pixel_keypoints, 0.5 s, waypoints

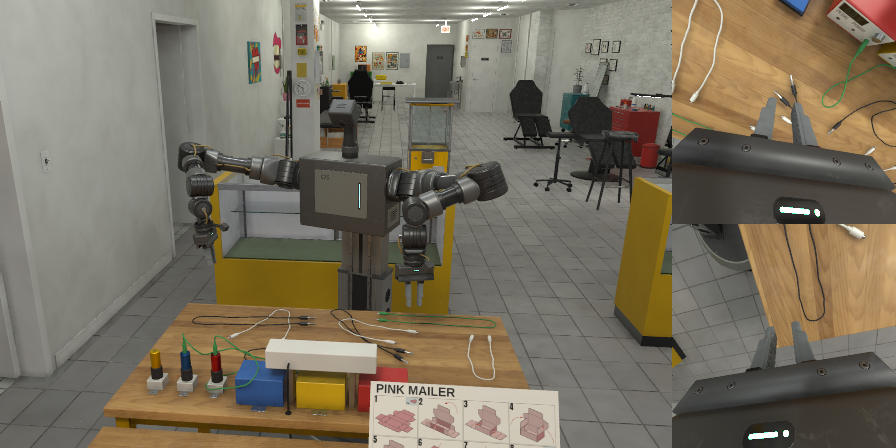R -457 139 2051, 14 95 29, -10 30 -95, 23. L 241 242 1722, 2 99 17, -99 4 -16, 23. Base. Camera 943, 0 -96 -30

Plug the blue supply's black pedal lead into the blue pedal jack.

R369509500 L559568510557627504566620516 B500500500
